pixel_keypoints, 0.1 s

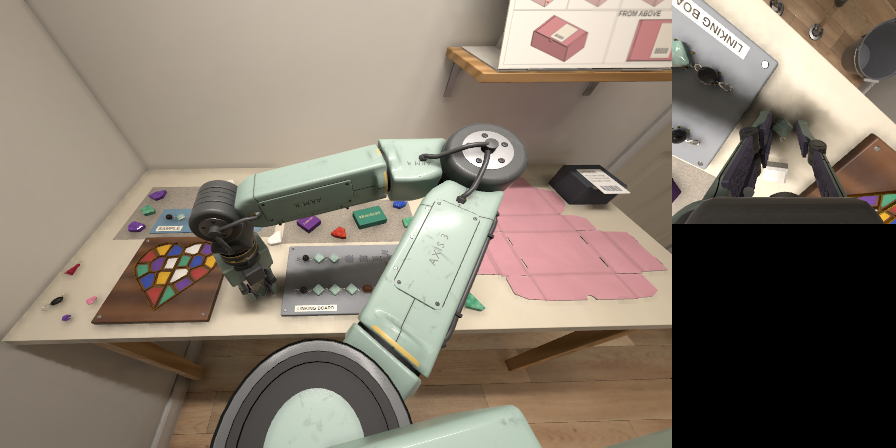R -170 145 525, 0 66 75, -78 47 -41, 31. Base. Head -11 49. Camera 1289, 0 -66 -75

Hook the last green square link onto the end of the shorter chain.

R409550500432587495416603505 B500500500
